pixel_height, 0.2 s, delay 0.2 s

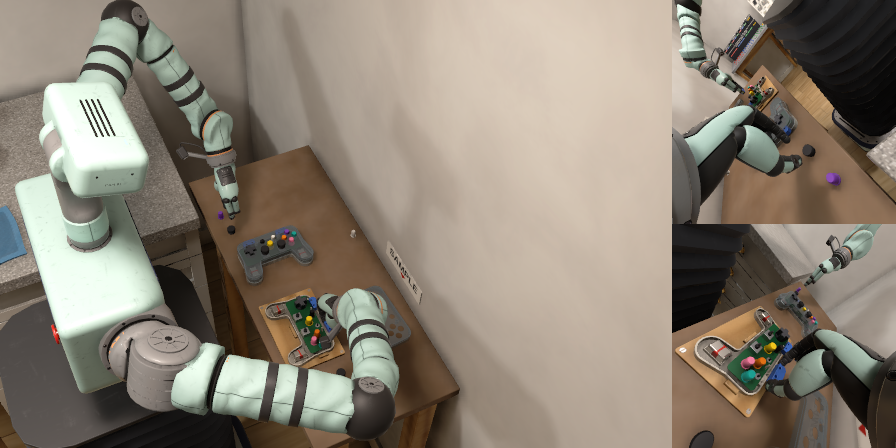R 24 1393 849, 0 100 -1, -48 1 88, 14, tips 13 21 104, 13 57 105, 5 38 53. L -205 1387 1146, 0 100 -1, -43 1 90, 12, tips 13 -22 104, 13 -56 105, 6 -37 63. Base. Camera 1452, 2 78 63, 100 -3 0

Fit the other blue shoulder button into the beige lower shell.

R328327041500507499486t501510497i501489497m500500500 L218204047501500501501t500500500i500500500m500500500
